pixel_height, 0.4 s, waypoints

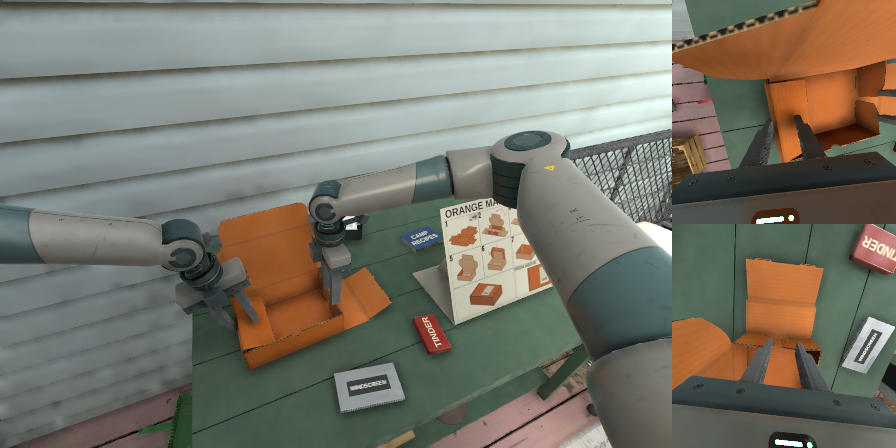R -11 572 476, 1 100 -4, 37 -4 -93, 42. L -213 576 393, 20 98 9, 89 -22 40, 40. Base. Camera 651, 0 60 80, 100 0 0

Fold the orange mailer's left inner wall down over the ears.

R331294068494500497501 L242320074500500500499 B500500500
